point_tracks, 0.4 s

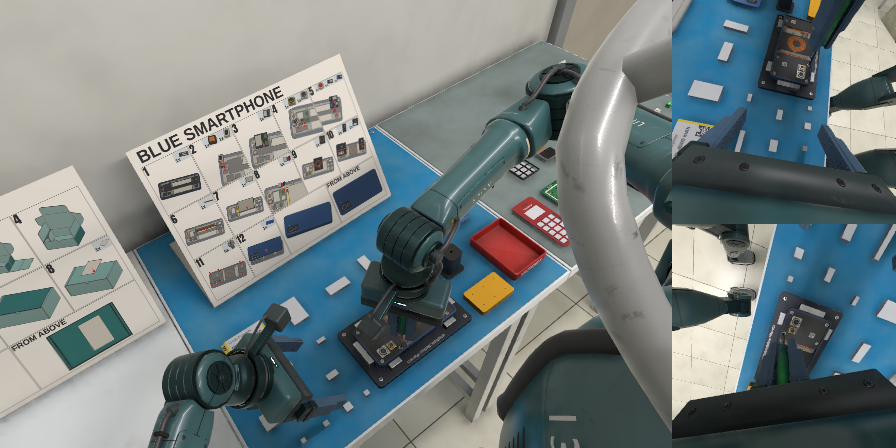R 99 156 713, 7 66 75, -93 -24 29, 12. L -31 215 695, 57 20 80, 59 58 -57, 100. Base. Camera 1525, -7 -66 -75
0: (405.1, 281.9, 0.624)
1: (412.1, 331.3, 0.709)
2: (391.1, 324.8, 0.718)
10: (254.9, 375.8, 0.599)
11: (337.8, 404.3, 0.661)
12: (291.2, 341.6, 0.729)
base: (0.000, 0.000, 0.000)

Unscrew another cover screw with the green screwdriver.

0: (404.5, 283.0, 0.627)
1: (407.3, 327.1, 0.718)
2: (394.7, 330.7, 0.716)
10: (254.8, 375.6, 0.600)
11: (337.7, 404.2, 0.661)
12: (291.1, 341.5, 0.729)
